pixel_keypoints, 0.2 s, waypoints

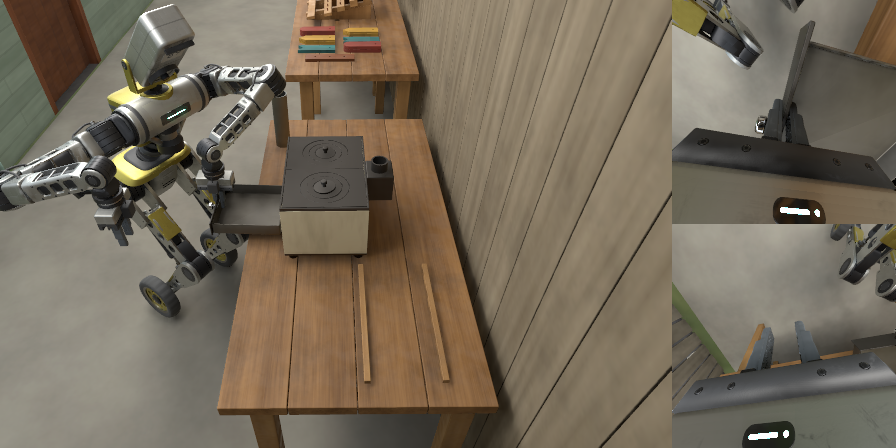R -552 32 1247, 0 73 68, 1 -68 73, 31. L -381 -68 1568, -1 73 68, 100 3 -2, 7. Base. Camera 1065, -1 -73 -68

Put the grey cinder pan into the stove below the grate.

R276465500 L381422500392466500387467500 B500500500
